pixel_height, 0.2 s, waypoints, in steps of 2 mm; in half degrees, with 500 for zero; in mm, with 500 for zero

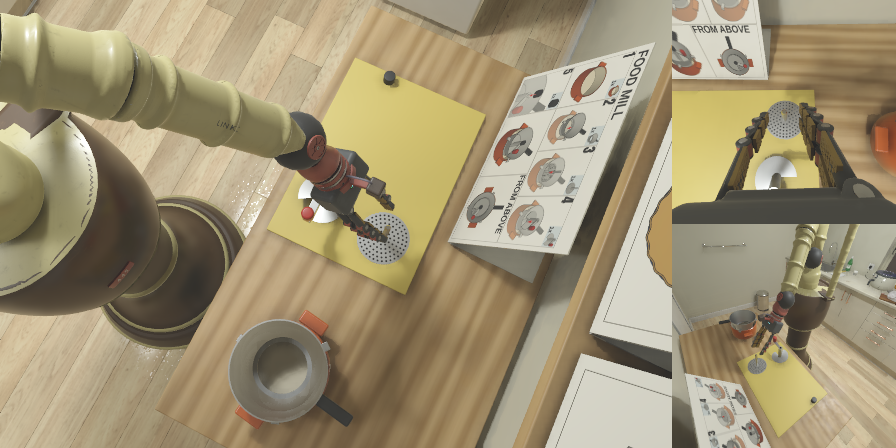R 83 950 216, 48 85 -21, -40 0 -92, 50. Camera 1988, 0 98 21, 100 0 0

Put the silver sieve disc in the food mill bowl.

R379218517500499500500
